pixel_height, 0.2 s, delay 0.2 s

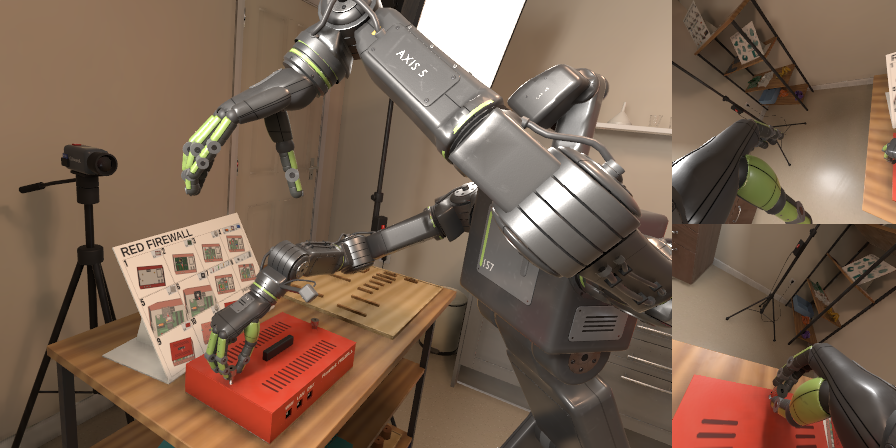R -142 467 670, -4 100 -7, -78 -8 -62, 11, tips 16 34 124, 24 60 126, 6 60 126, -10 43 56, -22 42 51. L -96 90 486, 0 100 0, 97 0 23, 96, tips 15 12 123, 21 -106 124, 4 -106 125, -13 -107 122, -28 -104 102. Base. Camera 568, 3 25 97, 99 -11 0

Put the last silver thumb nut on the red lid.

R231369098499500501489t503521493i497488496m500491496r500499500l501499500 L247184478 B500500500
